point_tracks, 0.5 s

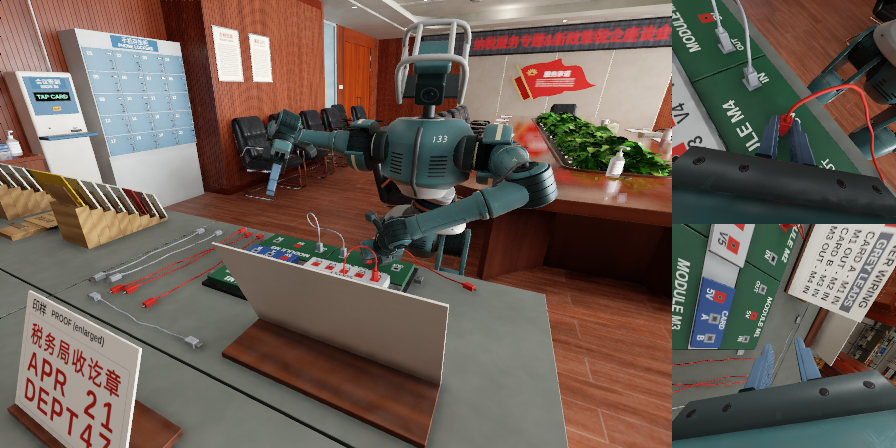R -176 -94 866, -19 95 -26, 25 -21 -94, 30. L 102 102 956, -21 38 90, 95 -12 28, 15. Base. Camera 512, -1 -92 -38
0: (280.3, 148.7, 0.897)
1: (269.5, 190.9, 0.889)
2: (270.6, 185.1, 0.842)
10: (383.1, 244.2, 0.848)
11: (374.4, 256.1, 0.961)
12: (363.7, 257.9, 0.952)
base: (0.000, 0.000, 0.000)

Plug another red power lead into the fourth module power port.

0: (283.5, 148.4, 0.898)
1: (273.1, 190.9, 0.892)
2: (276.1, 185.2, 0.843)
10: (383.2, 244.5, 0.850)
11: (376.7, 256.3, 0.964)
12: (361.3, 258.9, 0.950)
